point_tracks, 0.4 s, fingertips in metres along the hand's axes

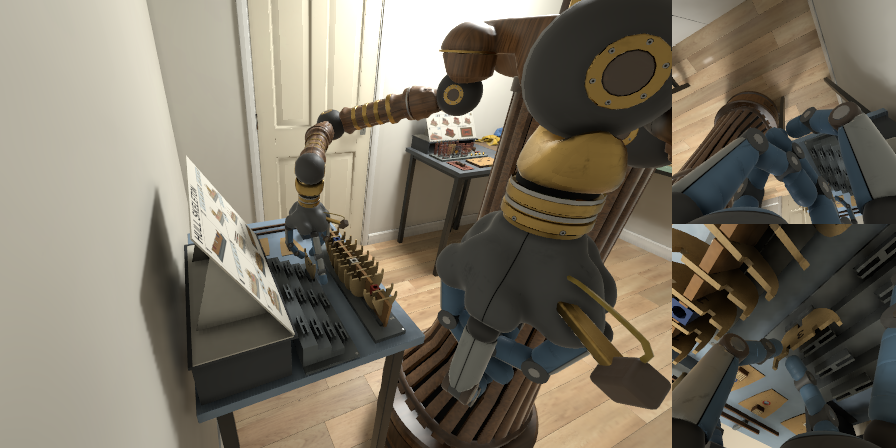R -90 88 992, -8 82 57, -92 16 -36, 12, tips 0 -16 178, 145 0 159, 1 16 178, -146 0 157. L 150 154 329, -3 87 49, -73 31 -61, 5, tips 0 17 167, -25 0 113, -1 -7 177, 15 0 151. Base. Camera 645, 4 -87 -49
0: (307.2, 219.3, 0.924)
1: (310.8, 250.3, 0.998)
2: (300.9, 252.3, 0.987)
3 thumb: (0.000, -0.016, 0.178)
4 index: (0.145, 0.000, 0.159)
5 middle: (0.001, 0.016, 0.178)
6 ring: (-0.146, 0.000, 0.157)
10: (516.8, 281.1, 0.270)
11: (475.3, 380.2, 0.321)
12: (486.2, 365.7, 0.336)
13 thumb: (0.000, 0.017, 0.167)
14 index: (-0.025, 0.000, 0.113)
15 middle: (-0.001, -0.007, 0.177)
16 ring: (0.015, 0.000, 0.151)
base: (0.000, 0.000, 0.000)

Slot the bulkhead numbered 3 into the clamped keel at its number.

0: (307.3, 221.3, 0.927)
1: (310.9, 252.1, 1.001)
2: (301.1, 254.1, 0.990)
4 index: (0.146, 0.000, 0.157)
5 middle: (0.000, 0.016, 0.179)
6 ring: (-0.146, 0.000, 0.158)
10: (516.6, 280.7, 0.271)
11: (474.9, 380.3, 0.321)
12: (486.4, 365.0, 0.337)
13 thumb: (0.000, 0.018, 0.170)
14 index: (-0.026, 0.000, 0.113)
15 middle: (0.000, -0.008, 0.177)
16 ring: (0.018, 0.000, 0.149)
